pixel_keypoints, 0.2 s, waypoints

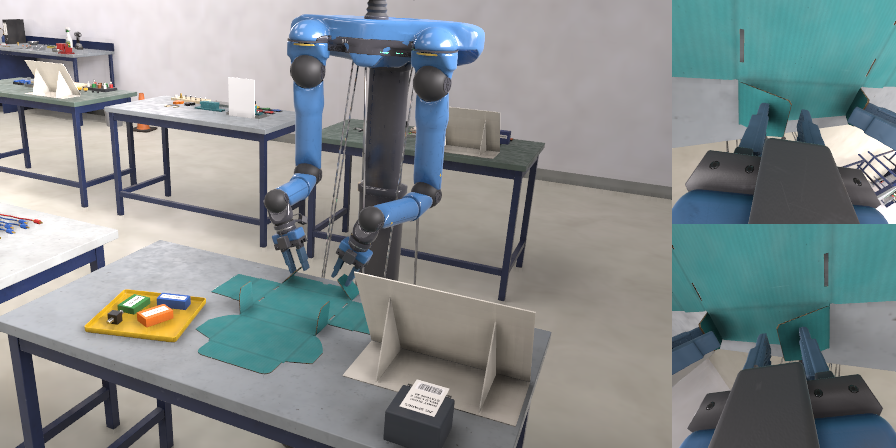R -118 137 2054, 31 94 16, -85 19 50, 40. L 19 164 1994, -38 80 46, -82 -52 23, 40. Base. Camera 894, 4 -94 -34

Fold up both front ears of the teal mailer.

R447501498463554503450556500 L524525494503567493520581492 B500500500
